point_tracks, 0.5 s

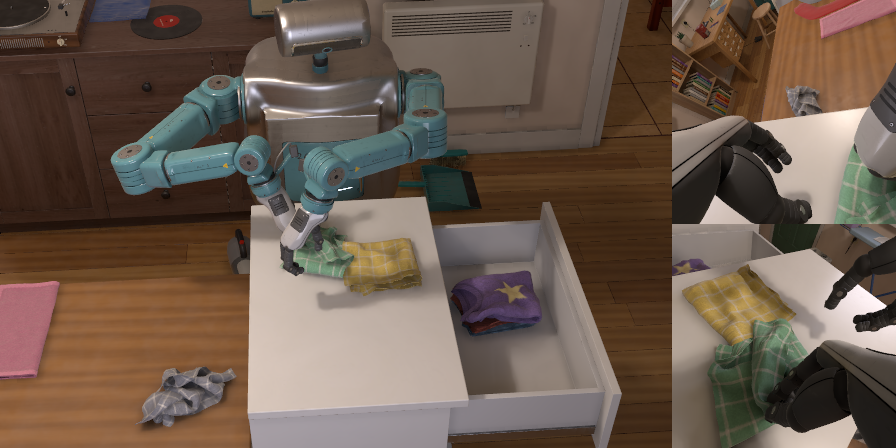R -90 18 2059, 15 43 89, 38 80 -46, 0, tips 16 38 125, 22 52 126, 4 53 125. L -60 66 1918, 22 58 79, 70 -65 28, 45, tips 15 -17 124, 21 -77 125, 4 -77 125. Base. Camera 1600, -2 -76 -65
0: (283.6, 207.2, 1.952)
1: (293.0, 227.6, 2.064)
2: (296.2, 234.9, 2.054)
3: (0.016, 0.038, 0.125)
4: (0.022, 0.052, 0.126)
5: (0.004, 0.053, 0.125)
10: (291.2, 221.4, 1.824)
11: (317.3, 244.6, 1.927)
12: (294.9, 265.5, 1.909)
13: (0.015, -0.017, 0.124)
14: (0.021, -0.077, 0.125)
15: (0.004, -0.077, 0.125)
base: (0.000, 0.000, 0.000)

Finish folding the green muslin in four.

0: (283.9, 207.2, 1.952)
1: (291.2, 223.2, 2.069)
2: (298.4, 239.3, 2.049)
3: (0.016, 0.024, 0.124)
4: (0.021, 0.069, 0.127)
5: (0.004, 0.070, 0.125)
10: (291.3, 221.5, 1.824)
11: (317.4, 244.5, 1.927)
12: (294.9, 265.5, 1.909)
13: (0.015, -0.016, 0.124)
14: (0.021, -0.077, 0.124)
